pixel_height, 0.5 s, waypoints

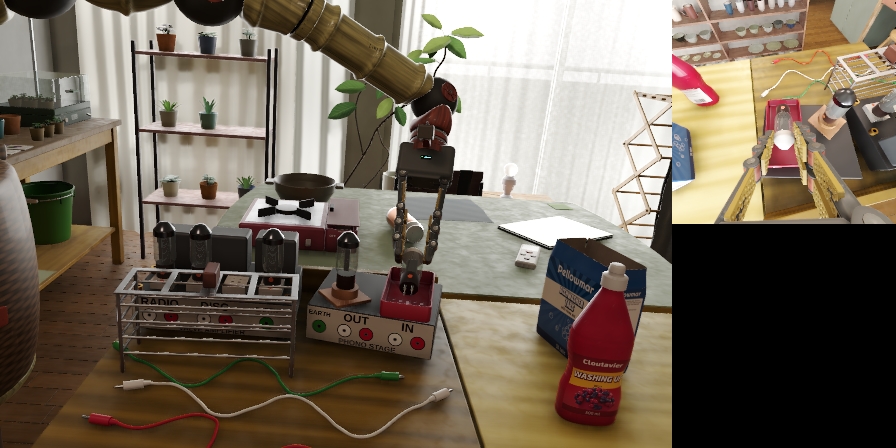R 142 308 846, -13 77 -62, -98 0 20, 31. Base. Camera 445, 2 31 95, 100 -6 0

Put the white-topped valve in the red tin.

R412263111500500500515 B500500500
